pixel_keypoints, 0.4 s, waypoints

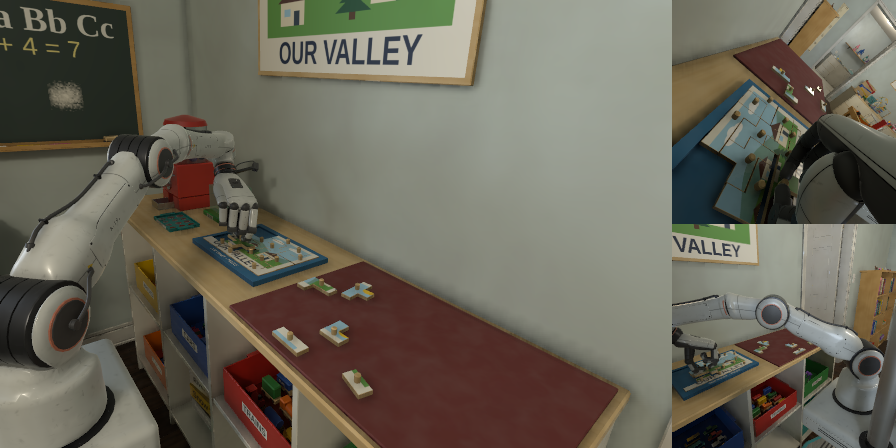R -275 49 1170, -10 97 21, 60 23 -77, 0, tips 24 50 154, 26 78 157, 9 62 94, -14 60 84, -31 58 76. Base. Camera 479, 5 -94 -33

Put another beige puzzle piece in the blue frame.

R409466506404525504407528504t501503499i501496498m500501497r500501497l501501498 B500500500
